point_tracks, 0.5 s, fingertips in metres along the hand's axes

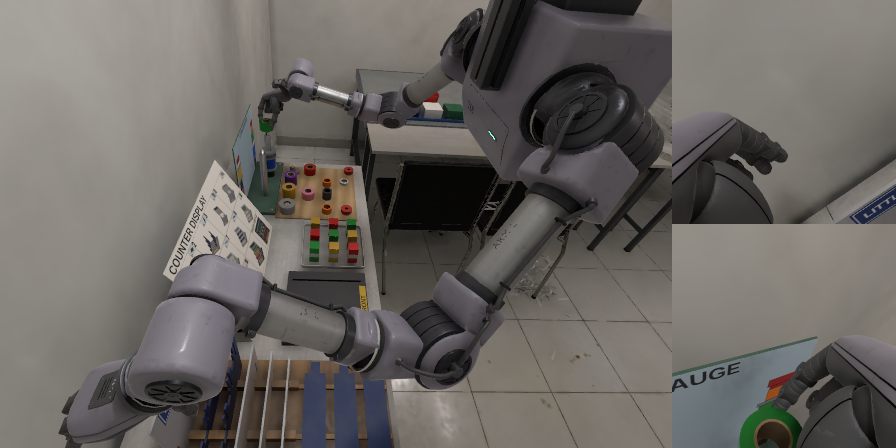R -250 -373 1215, -31 84 45, -64 -53 55, 29, tips 14 15 124, 23 72 126, 5 44 63, -12 42 56, -28 40 51. L -251 238 435, -7 72 69, 100 4 6, 96, tips 15 12 123, 26 -105 124, 5 -106 125, -16 -106 122, -40 -102 103. Base. Camera 1633, 7 -73 -68
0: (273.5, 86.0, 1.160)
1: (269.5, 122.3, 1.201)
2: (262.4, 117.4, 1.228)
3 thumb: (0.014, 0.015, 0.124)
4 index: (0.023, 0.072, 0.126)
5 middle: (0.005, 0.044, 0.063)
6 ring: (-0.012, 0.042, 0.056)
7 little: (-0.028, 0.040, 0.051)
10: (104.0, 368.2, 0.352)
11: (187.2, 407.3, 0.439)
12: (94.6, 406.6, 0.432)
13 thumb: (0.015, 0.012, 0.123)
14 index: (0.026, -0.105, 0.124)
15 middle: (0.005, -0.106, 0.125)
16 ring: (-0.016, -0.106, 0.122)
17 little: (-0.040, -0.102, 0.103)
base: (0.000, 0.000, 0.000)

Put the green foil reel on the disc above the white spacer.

0: (274.0, 96.4, 1.185)
1: (269.0, 130.8, 1.230)
2: (264.2, 127.4, 1.249)
3 thumb: (0.016, 0.026, 0.122)
4 index: (0.022, 0.060, 0.123)
7 little: (-0.027, 0.040, 0.051)
